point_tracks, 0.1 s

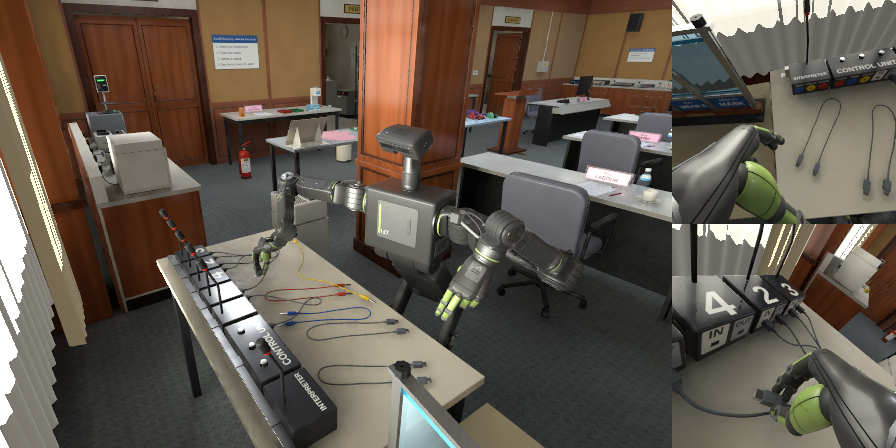R -300 183 1548, -12 94 31, -79 -28 55, 8, tips 15 33 125, 25 57 126, 7 55 126, -10 42 57, -22 41 51. L 293 183 977, -6 61 79, 60 -62 51, 96, tips 15 12 123, 23 -106 124, 6 -106 125, -10 -40 66, -21 -39 60. Base. Camera 1642, 0 -91 -40
0: (261.5, 241.0, 1.511)
1: (262.3, 270.3, 1.540)
2: (257.4, 267.8, 1.556)
3: (0.015, 0.033, 0.125)
4: (0.025, 0.057, 0.126)
5: (0.007, 0.055, 0.126)
6: (-0.010, 0.042, 0.057)
7: (-0.022, 0.041, 0.051)
10: (466.9, 271.7, 0.882)
11: (461.3, 279.9, 1.007)
12: (440.9, 312.9, 0.948)
13: (0.015, 0.012, 0.123)
14: (0.023, -0.106, 0.124)
15: (0.006, -0.106, 0.125)
16: (-0.010, -0.040, 0.066)
17: (-0.021, -0.039, 0.060)
base: (0.000, 0.000, 0.000)

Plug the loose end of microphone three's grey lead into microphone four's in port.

0: (259.5, 242.8, 1.497)
1: (258.5, 271.5, 1.532)
2: (256.3, 269.2, 1.547)
3: (0.017, 0.052, 0.118)
4: (0.022, 0.047, 0.122)
5: (0.006, 0.045, 0.121)
7: (-0.021, 0.041, 0.051)
10: (467.0, 271.8, 0.882)
11: (461.3, 280.0, 1.007)
12: (440.9, 312.9, 0.947)
15: (0.005, -0.106, 0.125)
